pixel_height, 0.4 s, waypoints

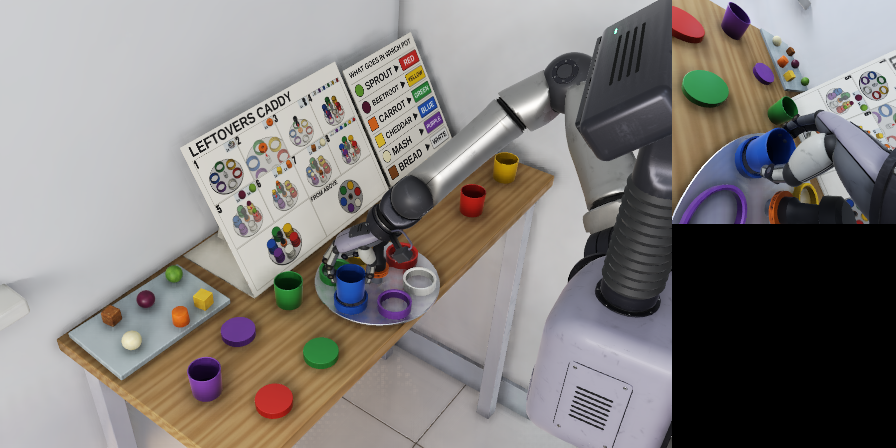R 22 882 987, 0 100 0, -98 0 20, 43, tips 11 12 104, 20 67 105, 5 67 105, -8 36 47. Base. Camera 950, 0 61 79, 100 0 0

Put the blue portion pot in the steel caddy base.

R350284050500500500485t503534490i498480496m500484496r500500500 B500500500
